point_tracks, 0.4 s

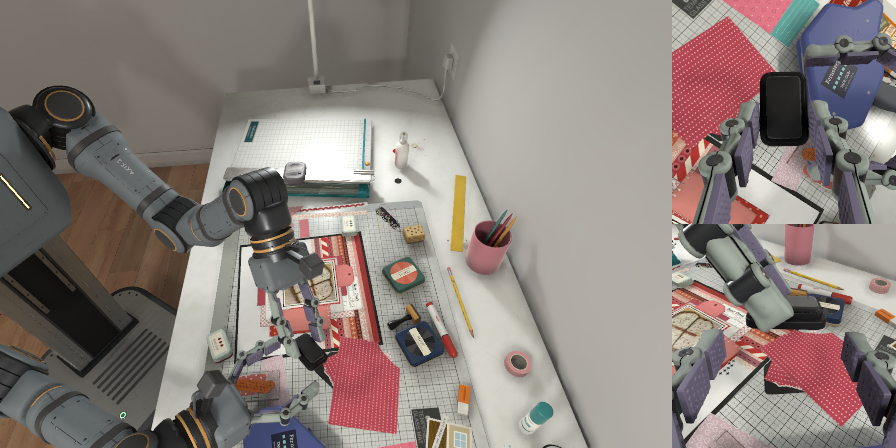R -66 217 621, 74 -34 58, 66 55 -52, 84. L -50 173 623, 26 94 22, -74 34 -58, 36. Camera 743, -4 -66 -75
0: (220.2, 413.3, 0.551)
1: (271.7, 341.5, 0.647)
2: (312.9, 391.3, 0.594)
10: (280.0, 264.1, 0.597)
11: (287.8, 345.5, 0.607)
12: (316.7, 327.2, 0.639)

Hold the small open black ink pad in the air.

0: (229.5, 406.6, 0.560)
1: (279.0, 336.5, 0.656)
2: (320.2, 385.3, 0.602)
10: (273.9, 268.5, 0.593)
11: (291.5, 344.3, 0.613)
12: (302.0, 337.6, 0.625)
